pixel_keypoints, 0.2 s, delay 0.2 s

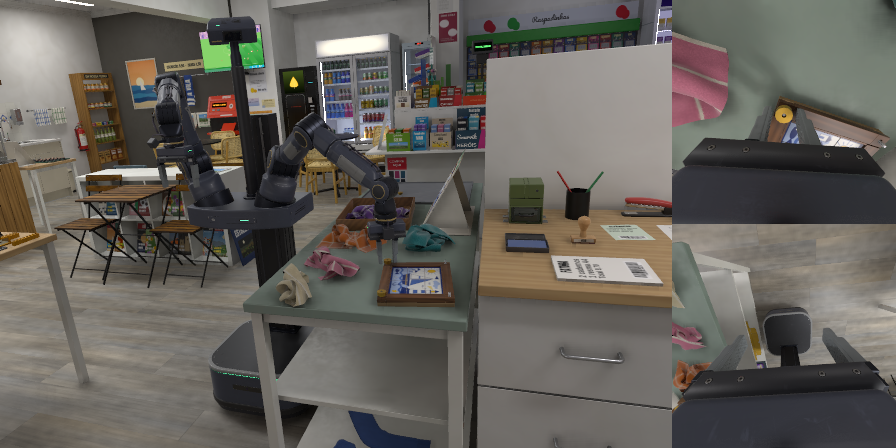R -508 -132 1525, 7 95 29, -95 -2 32, 110. L 161 109 1460, 7 96 28, 99 -9 6, 34. Base. Camera 576, -8 -96 -28

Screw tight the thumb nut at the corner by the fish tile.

R339384500 L549496500556549500545552501
